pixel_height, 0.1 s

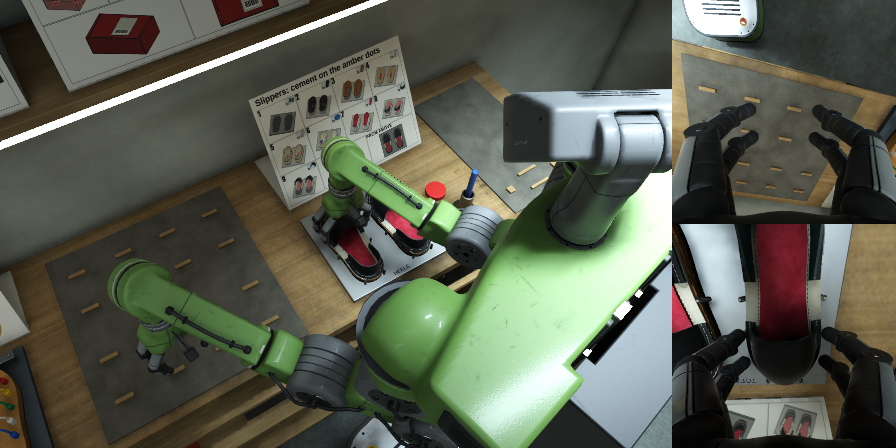R 10 1142 737, 0 100 0, -86 0 -52, 85, tips 18 -50 147, 18 50 147, -18 50 146, -18 -51 146. L -294 1009 379, 0 100 0, -73 0 -68, 62, tips 19 39 147, 18 -39 147, -18 -39 146, -18 39 147. Base. Camera 1192, 0 84 54, 100 0 0

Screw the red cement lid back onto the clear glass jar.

R342223059500500500501t500499500i500501500m500500500r500499500 L180348183500500500501t500500500i500500500m500500500r500501500 B500500500
